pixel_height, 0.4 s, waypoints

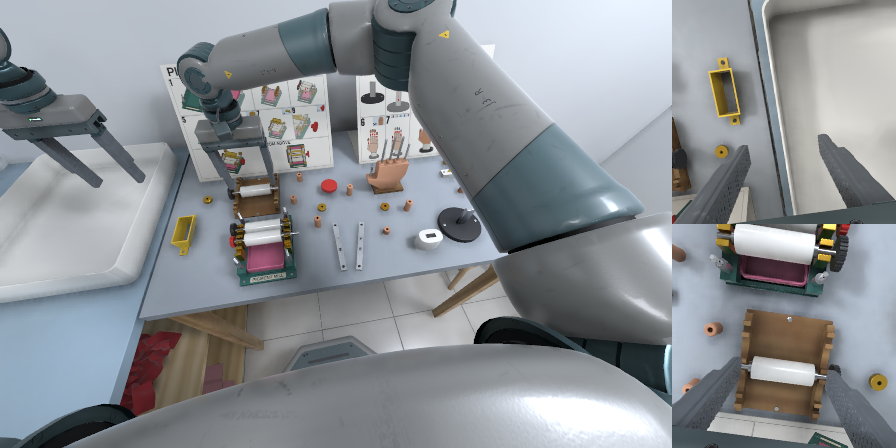R -226 428 440, 0 100 -1, -99 0 -16, 99. L -488 352 371, 0 100 1, -99 0 -17, 80. Camera 499, 0 82 57, 100 0 0

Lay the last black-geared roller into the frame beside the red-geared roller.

R253184046502499500500 L116177147
